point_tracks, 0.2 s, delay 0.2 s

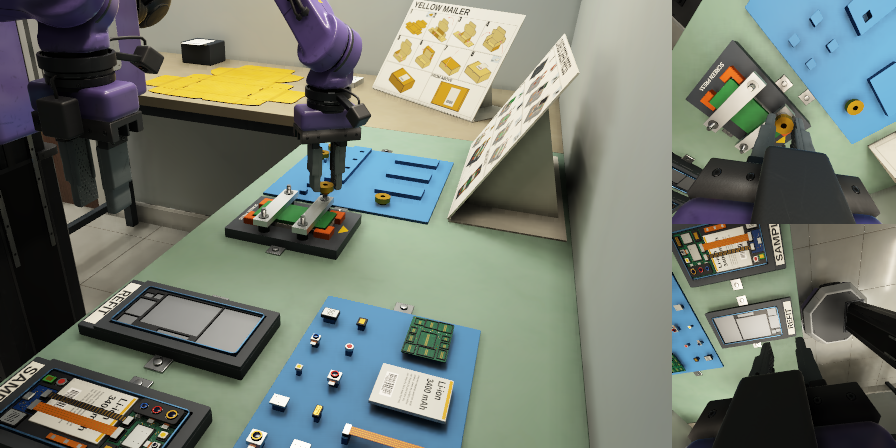R -254 -31 592, -4 89 46, -95 -18 27, 33. L -17 -69 882, -4 89 46, 94 -12 31, 25. Base. Camera 411, 4 -89 -46
0: (81.2, 83.3, 0.538)
1: (121.3, 198.6, 0.585)
2: (80.6, 190.6, 0.600)
10: (326.8, 106.9, 0.827)
11: (337.7, 178.8, 0.889)
12: (311.2, 181.5, 0.875)
base: (0.000, 0.000, 0.000)

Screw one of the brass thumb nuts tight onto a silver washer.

0: (81.1, 83.2, 0.537)
1: (121.2, 198.5, 0.585)
2: (80.4, 190.5, 0.599)
10: (326.6, 109.5, 0.829)
11: (330.4, 181.9, 0.887)
12: (318.6, 183.1, 0.880)
